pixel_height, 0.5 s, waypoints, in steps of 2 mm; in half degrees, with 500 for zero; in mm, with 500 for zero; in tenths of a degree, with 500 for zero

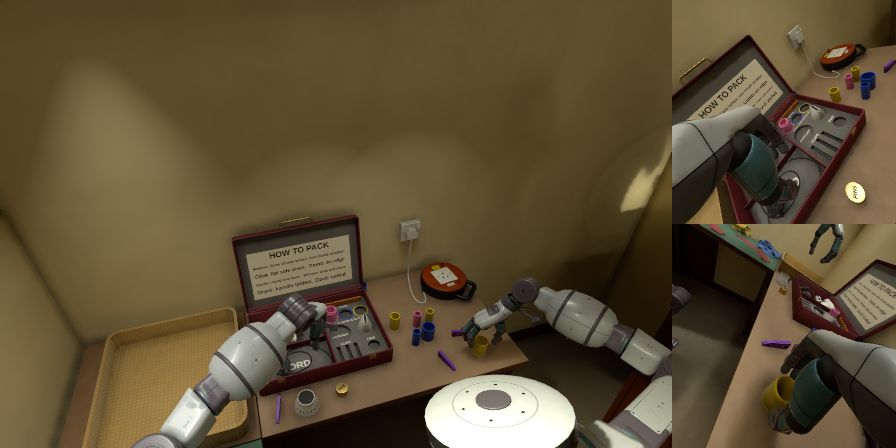R 492 1188 963, 0 100 0, -100 0 -3, 64, tips 21 16 153, 30 100 155, 6 100 154. L -87 1023 859, 0 100 0, -16 0 -99, 47, tips 21 -24 154, 30 -91 155, 6 -92 154. Base. Camera 1249, -2 57 82, 100 3 0

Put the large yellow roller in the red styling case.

R482340031500500500490t500506500i500495500m500495500 L317335113500500500499t500500500m500500500 B500500500
